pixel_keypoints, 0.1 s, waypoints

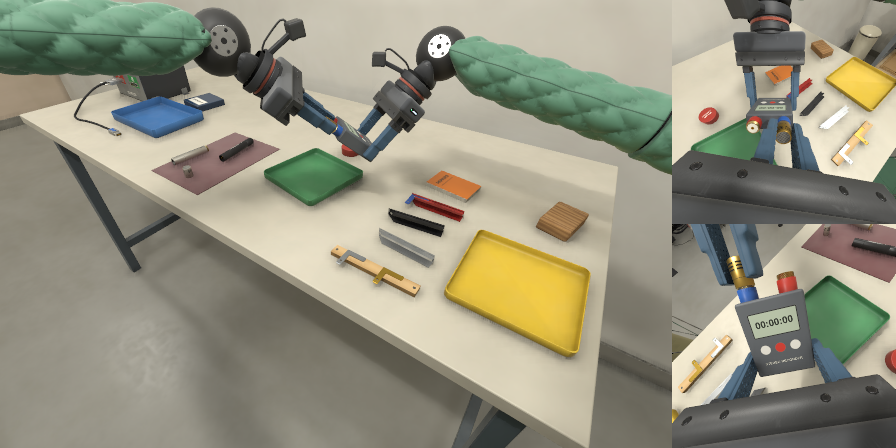R 58 -162 665, -63 68 37, -24 -62 74, 70. L -15 -185 594, 74 38 56, 9 77 -63, 19. Camera 438, 0 -77 -64

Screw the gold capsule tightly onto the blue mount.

R569306498533392505521367494 L434288498487359513493336486
